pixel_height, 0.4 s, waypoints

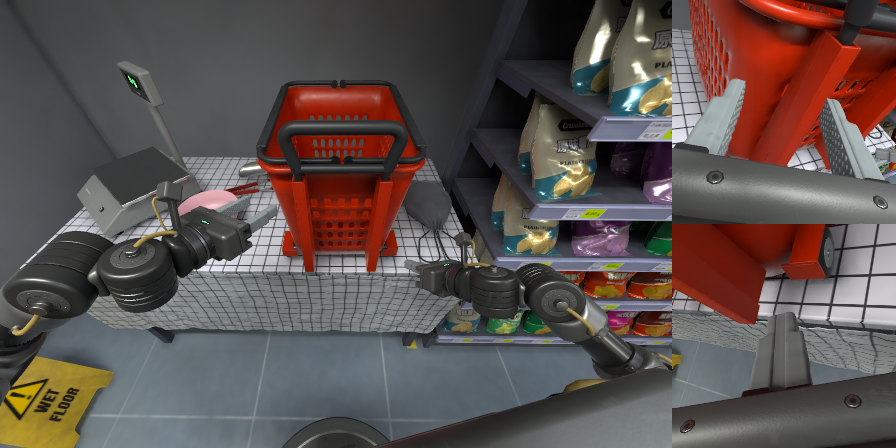R 187 530 374, -46 57 68, 89 27 37, 0. L -150 323 360, 48 20 85, 87 -9 -48, 58. Camera 642, 0 72 70, 100 0 0

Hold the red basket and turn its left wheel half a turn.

R378282070489515497500 L275212315499493502500
